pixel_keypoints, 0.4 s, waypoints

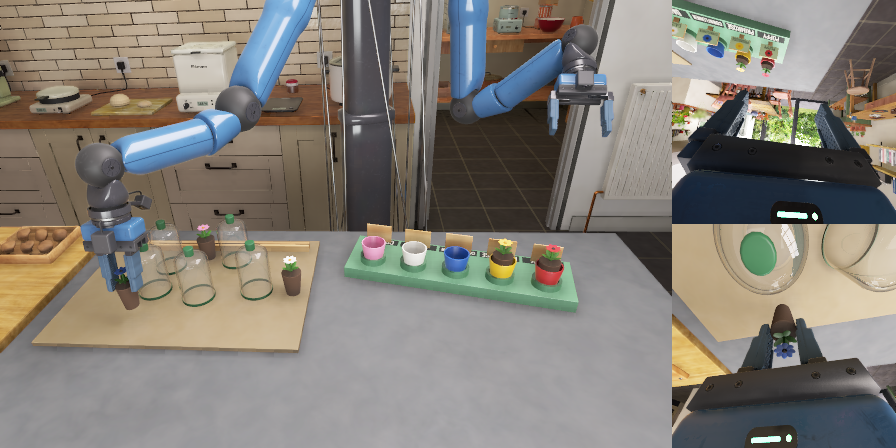R -394 110 845, 3 94 34, 100 0 -8, 34. L 524 -206 974, -15 95 -29, 97 9 -23, 94. Base. Camera 1487, -4 -87 -50

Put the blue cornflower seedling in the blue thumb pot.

R325419461323517460348516463 L741285500 B500500500
